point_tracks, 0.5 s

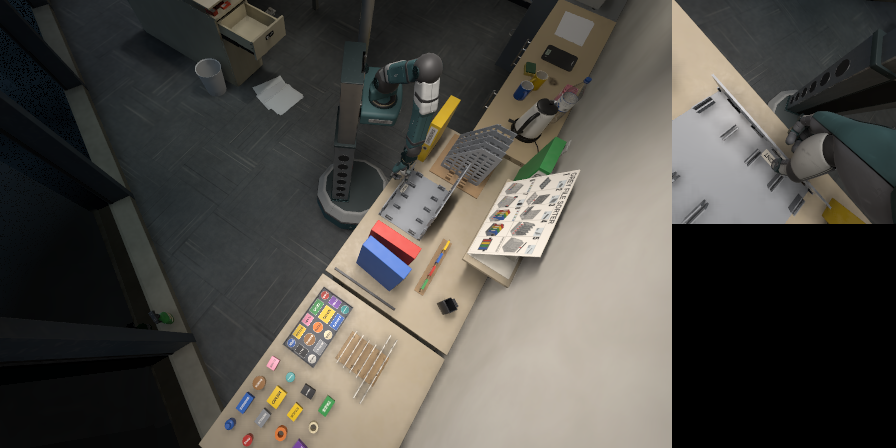R 351 -223 1568, 49 56 66, -72 -17 68, 17, tips 16 44 123, 23 74 100, 4 76 106. Base. Camera 2286, 3 -36 -93
0: (395.6, 162.7, 1.488)
1: (407.3, 179.3, 1.556)
2: (401.1, 178.8, 1.580)
3: (0.016, 0.044, 0.123)
4: (0.023, 0.074, 0.100)
5: (0.004, 0.076, 0.106)
base: (0.000, 0.000, 0.000)

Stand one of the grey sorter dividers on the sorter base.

0: (396.6, 160.1, 1.467)
1: (408.5, 177.0, 1.534)
2: (402.1, 176.5, 1.559)
3: (0.016, 0.043, 0.123)
4: (0.023, 0.075, 0.100)
5: (0.004, 0.077, 0.106)
